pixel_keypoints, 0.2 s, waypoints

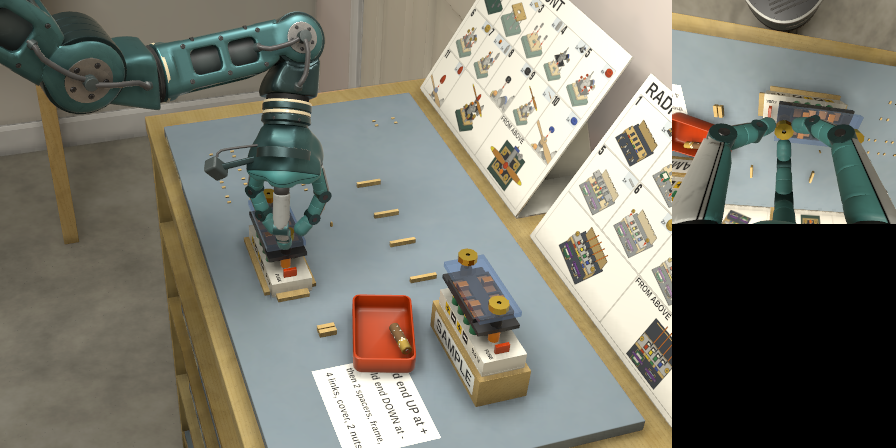R -64 6 1306, -2 79 61, 8 -61 79, 23, tips 0 -20 152, 17 10 152, -17 10 152. Base. Camera 1737, 2 -80 -61

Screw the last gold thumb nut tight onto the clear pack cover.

R449391500462520502438493498t500496500i503501499m496502500 B500500500
